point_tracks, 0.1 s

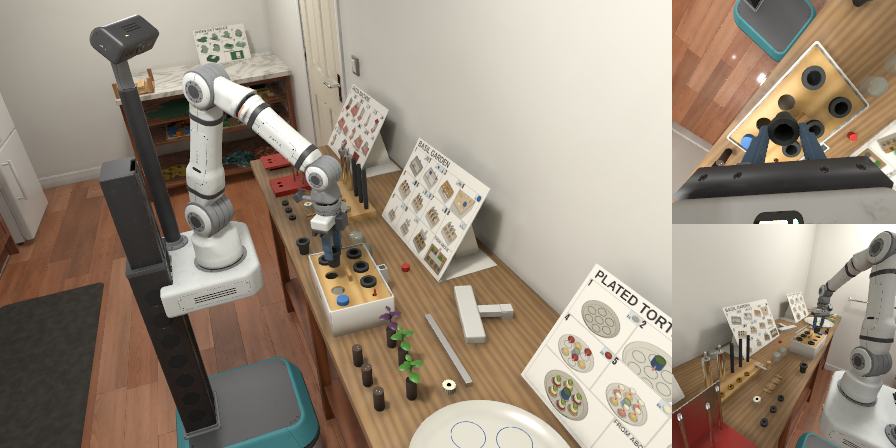R -7 69 1345, 10 85 52, 44 -50 74, 42. Base. Camera 920, -10 -85 -51
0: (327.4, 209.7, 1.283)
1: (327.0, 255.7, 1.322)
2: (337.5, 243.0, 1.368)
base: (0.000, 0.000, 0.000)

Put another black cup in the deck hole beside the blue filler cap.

0: (328.9, 222.4, 1.253)
1: (328.5, 268.0, 1.296)
2: (338.7, 257.1, 1.333)
